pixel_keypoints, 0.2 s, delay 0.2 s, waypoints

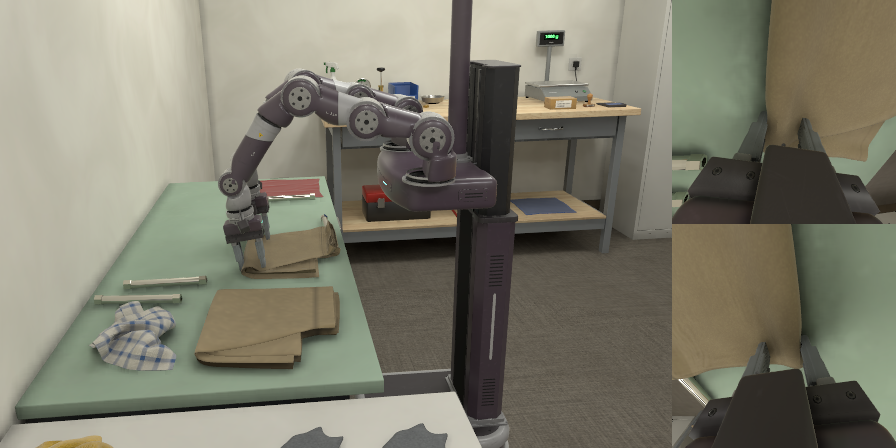R -229 36 1747, 16 93 32, -99 16 1, 45. L -217 103 1548, 17 93 32, 98 -18 -2, 45. Base. Camera 759, -2 -95 -32

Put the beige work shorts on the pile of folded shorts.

R416459500434514500415519500 L409494501429555501409561500 B500500500
